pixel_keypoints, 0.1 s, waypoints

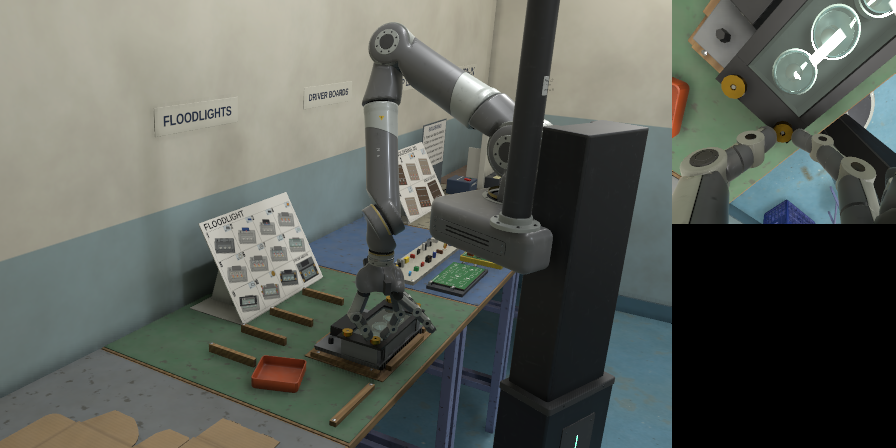R 96 254 1573, -4 95 31, 97 -4 23, 16, tips 0 -21 176, 30 125 157, 0 19 178, -30 125 157. Base. Camera 830, 4 -95 -31

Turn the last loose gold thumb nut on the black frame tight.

R541588500533662494546654506t500500500i500500500m500500500r500500500 B500500500
